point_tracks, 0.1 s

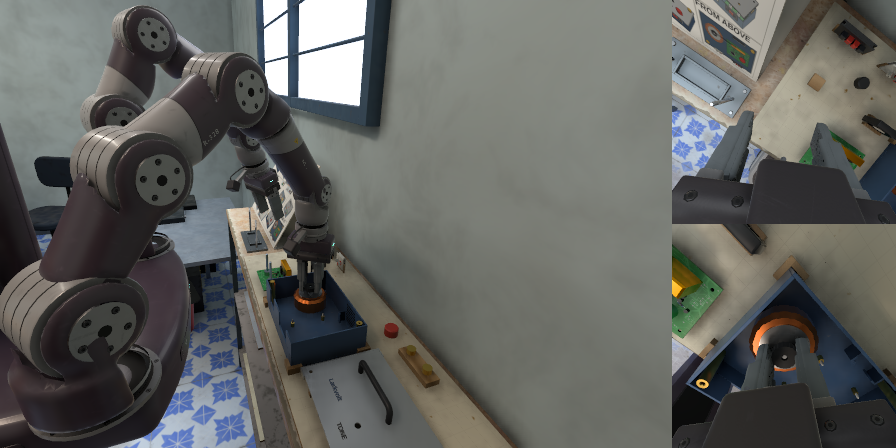R -58 138 756, -5 93 37, 98 12 -17, 25. L -185 -37 940, 16 80 58, 73 30 -62, 61. Base. Camera 1336, 5 -93 -38
0: (310.5, 235.6, 0.712)
1: (300.1, 282.3, 0.760)
2: (319.1, 285.2, 0.753)
10: (257.2, 172.4, 0.871)
11: (278.7, 214.0, 0.915)
12: (261.4, 206.3, 0.965)
base: (0.000, 0.000, 0.000)

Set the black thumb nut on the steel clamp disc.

0: (310.7, 236.0, 0.712)
1: (304.2, 280.8, 0.768)
2: (316.1, 287.1, 0.746)
10: (257.4, 172.4, 0.871)
11: (278.8, 214.1, 0.916)
12: (261.5, 206.3, 0.966)
